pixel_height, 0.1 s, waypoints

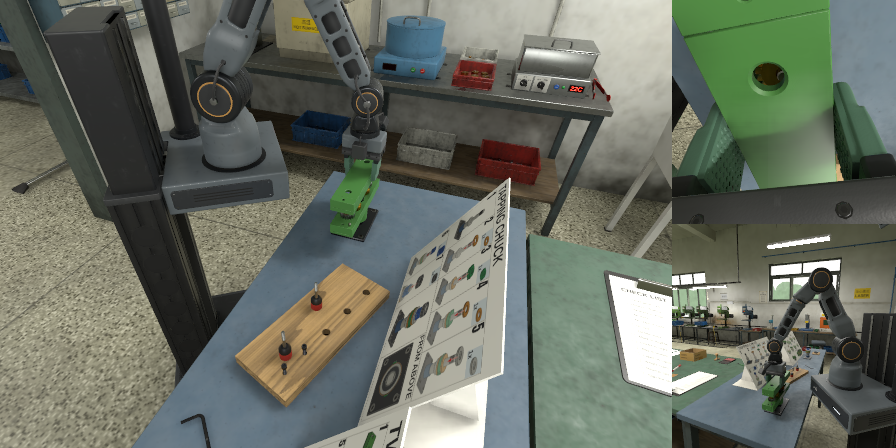R 72 502 835, -1 100 0, 94 1 -34, 56. Base. Camera 645, 1 63 78, 100 -1 0

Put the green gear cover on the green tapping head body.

R361171139499500500490 B500500500
